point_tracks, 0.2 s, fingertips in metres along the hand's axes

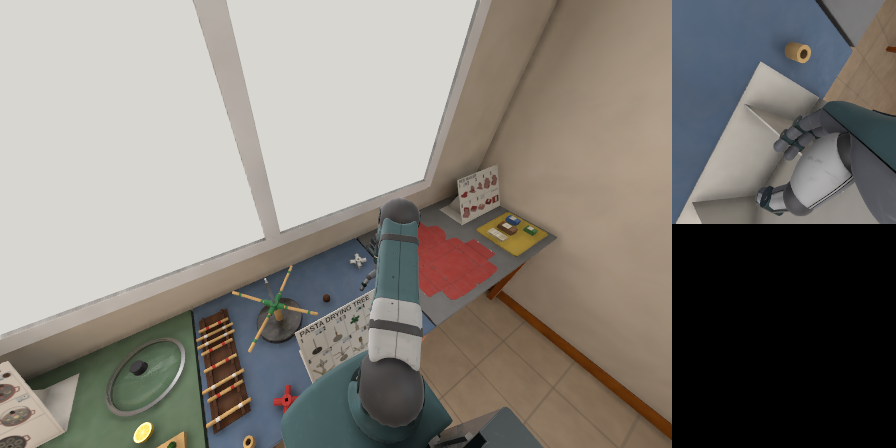R 132 285 931, -68 74 -3, 71 66 23, 44, tips 15 18 124, 24 76 126, 6 77 125. Base. Camera 1001, 0 -74 -67
0: (386.0, 270.2, 0.935)
1: (361.5, 287.1, 0.924)
2: (371.9, 296.2, 0.938)
3 thumb: (0.015, 0.018, 0.124)
4 index: (0.024, 0.076, 0.126)
5 middle: (0.006, 0.077, 0.125)
base: (0.000, 0.000, 0.000)

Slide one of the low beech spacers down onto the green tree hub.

0: (395.6, 273.3, 0.937)
1: (369.2, 286.2, 0.955)
2: (379.6, 297.4, 0.950)
3 thumb: (0.015, 0.017, 0.124)
